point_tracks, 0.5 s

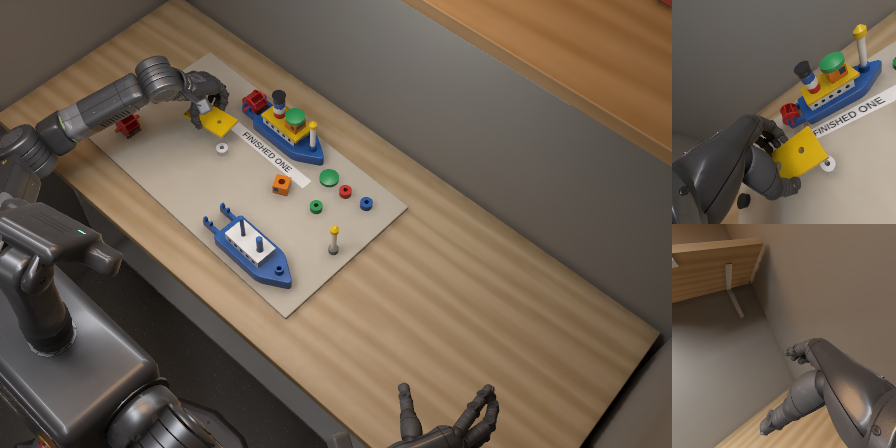R 150 232 1041, 28 -58 77, 93 -2 -35, 96, tips 15 -12 123, 21 106 124, 4 106 125, -13 107 122, -28 104 102. L -279 -244 1686, -3 52 86, -60 68 -43, 54, tips 14 -11 124, 21 -80 125, 4 -80 125, -13 -77 121, -28 -76 109. Base. Camera 1405, 3 -53 -85
0: (428.3, 464.0, 0.949)
1: (403.5, 389.6, 1.062)
2: (487.1, 394.6, 1.020)
3: (0.015, -0.012, 0.123)
4: (0.021, 0.106, 0.124)
5: (0.004, 0.106, 0.125)
6: (-0.013, 0.107, 0.122)
7: (-0.028, 0.104, 0.102)
10: (202.9, 76.3, 1.583)
11: (197.9, 123.5, 1.670)
12: (220.3, 102.9, 1.702)
13: (0.014, -0.011, 0.124)
14: (0.021, -0.080, 0.125)
15: (0.004, -0.080, 0.125)
16: (-0.013, -0.077, 0.121)
17: (-0.028, -0.076, 0.109)
base: (0.000, 0.000, 0.000)

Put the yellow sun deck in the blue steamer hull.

0: (428.4, 464.0, 0.949)
1: (403.7, 389.6, 1.062)
2: (487.2, 394.6, 1.021)
10: (209.8, 94.7, 1.538)
11: (202.7, 134.5, 1.635)
12: (230.1, 129.2, 1.644)
13: (0.014, -0.017, 0.124)
14: (0.021, -0.077, 0.125)
15: (0.004, -0.078, 0.125)
